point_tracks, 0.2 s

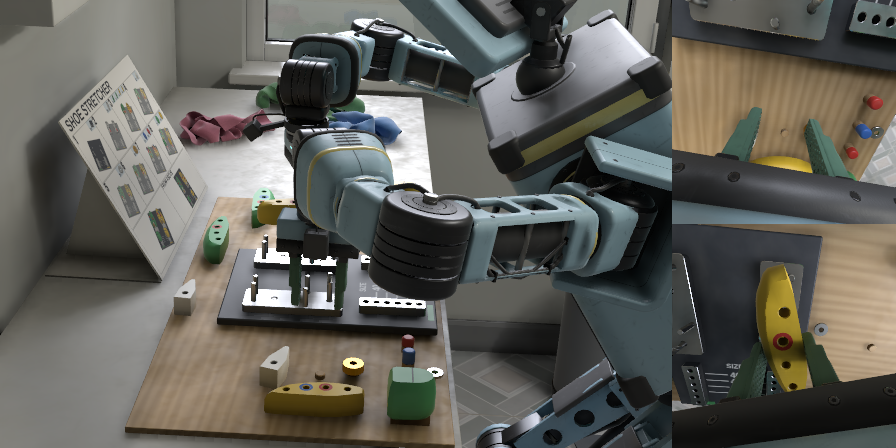R -49 -25 1677, -2 92 40, -26 -39 88, 39. L -26 101 1435, -4 92 39, 99 9 -10, 49. Base. Camera 757, 3 -92 -39
0: (305.4, 137.0, 1.630)
1: (308.8, 214.7, 1.651)
2: (300.1, 200.9, 1.703)
10: (319.6, 216.0, 1.389)
11: (341.1, 298.4, 1.432)
12: (292.0, 293.7, 1.439)
base: (0.000, 0.000, 0.000)

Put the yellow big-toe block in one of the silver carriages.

0: (292.7, 147.2, 1.610)
1: (290.9, 224.6, 1.635)
2: (292.0, 212.4, 1.680)
10: (327.8, 224.1, 1.359)
11: (348.6, 303.1, 1.416)
12: (300.0, 308.3, 1.396)
